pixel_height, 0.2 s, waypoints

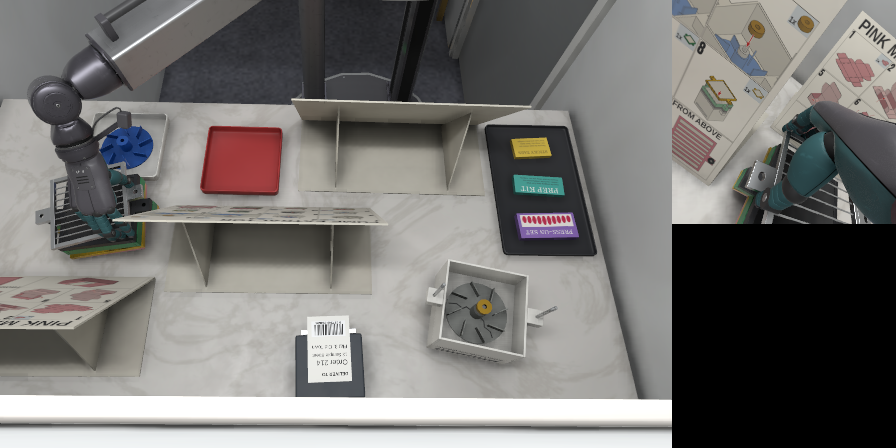R -375 789 366, 12 99 8, 10 7 -99, 84, tips 15 -4 123, 21 94 122, 4 95 123, -13 99 120, -28 89 104. Base. Camera 902, 2 92 40, 100 -3 0

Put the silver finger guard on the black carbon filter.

R130213096499500501485t504567479i499460499m501475497r500490502l500501500 B500500500
